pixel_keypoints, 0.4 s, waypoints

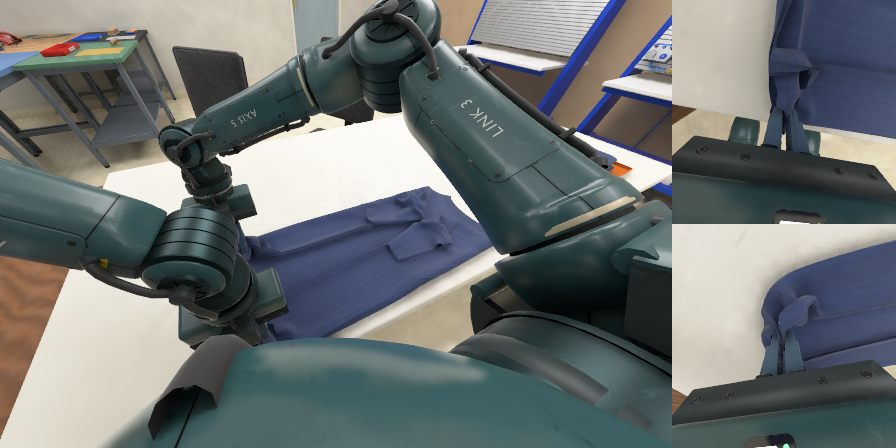R -197 48 456, 9 81 58, 91 -31 28, 5. L -121 167 344, -1 68 73, 91 -30 29, 7. Base. Camera 431, 0 -69 -72

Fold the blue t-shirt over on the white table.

R397414455413504461423499459 L421558417450622435435632438 B500500500
